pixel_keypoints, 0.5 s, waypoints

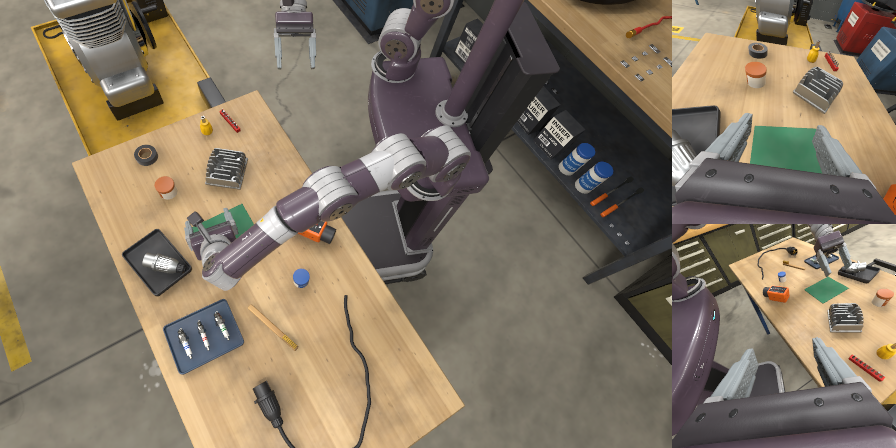R -105 -423 1112, 3 98 19, -99 5 -12, 77. L -316 -7 1042, -37 -47 80, 91 -34 22, 85. Base. Camera 1060, 9 -41 -91

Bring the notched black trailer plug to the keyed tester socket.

R458189497479261498442261498 L380534499393486499352507499 B485601514
